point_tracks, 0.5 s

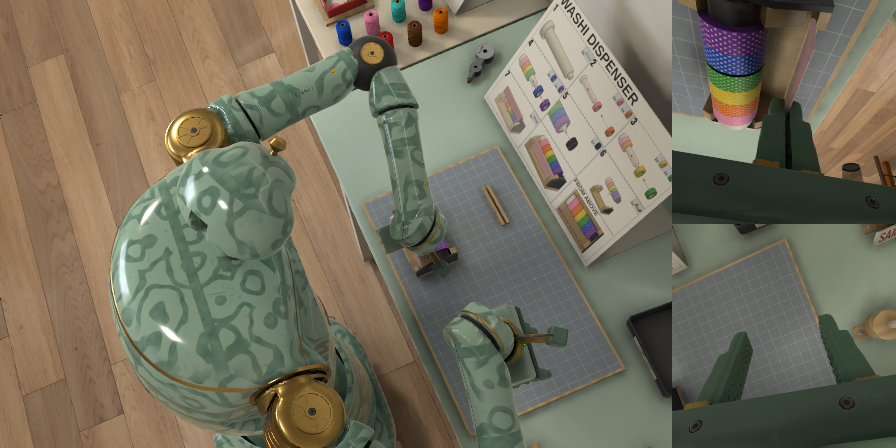R 311 202 1254, 57 24 78, 20 89 -42, 58. L 131 16 1517, -1 5 100, -92 39 -3, 2. Base. Camera 1469, -13 -40 -91
0: (503.3, 343.3, 1.160)
1: (527.5, 329.1, 1.270)
2: (542.7, 376.8, 1.237)
10: (411.4, 228.5, 1.397)
11: (399.2, 233.6, 1.517)
12: (409.8, 229.2, 1.517)
base: (0.000, 0.000, 0.000)

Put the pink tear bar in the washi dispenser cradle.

0: (503.2, 343.2, 1.160)
1: (527.5, 329.1, 1.270)
2: (542.7, 376.7, 1.237)
10: (412.3, 232.0, 1.408)
11: (399.6, 235.4, 1.527)
12: (409.5, 231.2, 1.528)
